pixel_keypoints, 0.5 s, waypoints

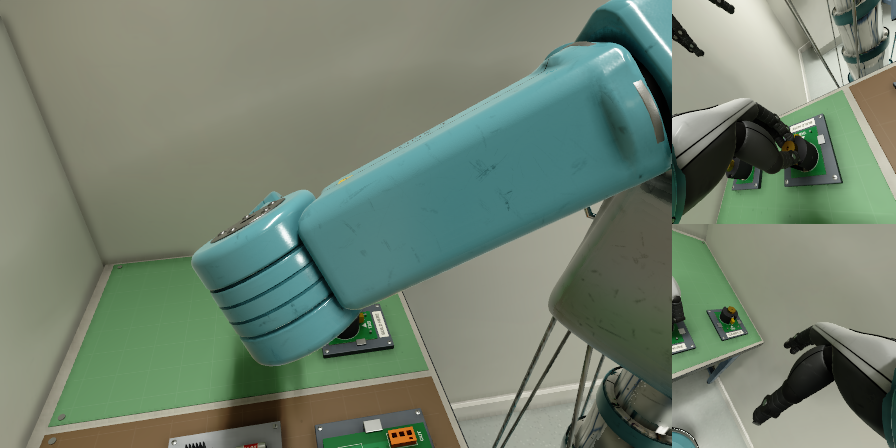R 230 -65 718, 1 83 56, -56 -46 69, 96, tips 15 -12 123, 21 106 124, 4 106 125. L 15 136 714, 1 82 57, -84 32 -45, 15, tips 17 -31 124, 23 -61 125, 6 -62 125. Base. Camera 1434, -1 -83 -56

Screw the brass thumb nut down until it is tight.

R649337501 L508534503502615519513622485t499478492i498510496m500511496 B500500500
